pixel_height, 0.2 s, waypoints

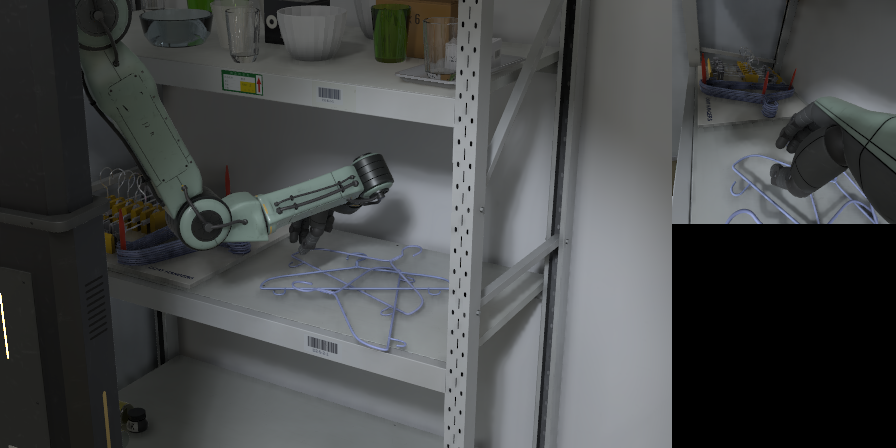R -73 791 2037, -38 92 6, -25 -17 95, 28, tips 21 38 146, 30 82 149, 8 87 148, -13 50 71. Base. Camera 901, 0 35 94, 100 1 0

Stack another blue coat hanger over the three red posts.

R301241111500501501508t499494502i501500501m500500501r500498509 B500500499
